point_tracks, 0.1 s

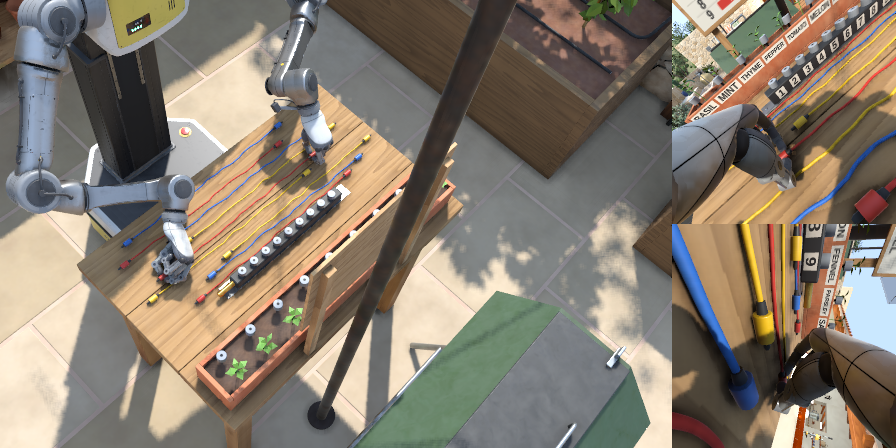R -452 138 1802, -62 77 17, 73 64 -24, 3, tips 18 39 122, 19 66 124, 7 49 67, -11 46 60. L -70 -199 2033, -13 47 87, -59 -75 32, 3, tips 18 -38 121, 19 -66 123, 7 -48 67, -11 -47 60. Base. Camera 1708, 11 -46 -88
0: (187.9, 240.7, 1.782)
1: (157.9, 273.1, 1.805)
2: (163.8, 278.9, 1.800)
3: (0.018, 0.039, 0.122)
4: (0.019, 0.066, 0.124)
5: (0.007, 0.049, 0.067)
6: (-0.011, 0.046, 0.060)
10: (315.4, 131.0, 1.928)
11: (308.9, 152.2, 2.037)
12: (313.4, 157.8, 2.030)
13: (0.018, -0.038, 0.121)
14: (0.019, -0.066, 0.123)
15: (0.007, -0.048, 0.067)
16: (-0.011, -0.047, 0.060)
base: (0.000, 0.000, 0.000)

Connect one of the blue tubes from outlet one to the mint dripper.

0: (187.9, 240.8, 1.782)
1: (156.7, 271.9, 1.806)
2: (165.0, 280.1, 1.798)
3: (0.016, 0.030, 0.122)
4: (0.018, 0.073, 0.123)
5: (0.007, 0.048, 0.071)
6: (-0.011, 0.045, 0.063)
10: (315.4, 131.0, 1.928)
11: (308.3, 151.4, 2.038)
12: (314.0, 158.6, 2.029)
13: (0.017, -0.032, 0.121)
14: (0.018, -0.072, 0.123)
15: (0.007, -0.047, 0.071)
16: (-0.011, -0.046, 0.063)
base: (0.000, 0.000, 0.001)
